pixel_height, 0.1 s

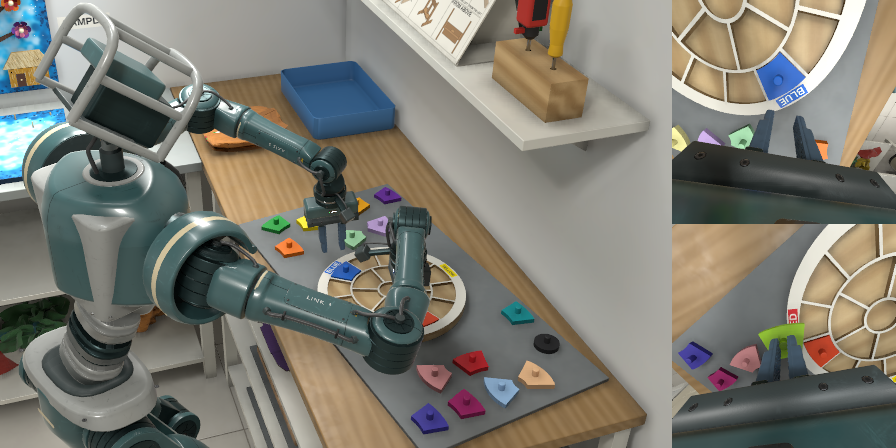R 139 1088 1336, -4 100 -3, -11 3 99, 11. L 6 1104 1596, 5 100 6, -98 6 -20, 28. Base. Camera 1179, 1 55 84, 100 -1 0

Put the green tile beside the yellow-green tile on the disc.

R403300092504541496489 L322237076502458493500 B500500500
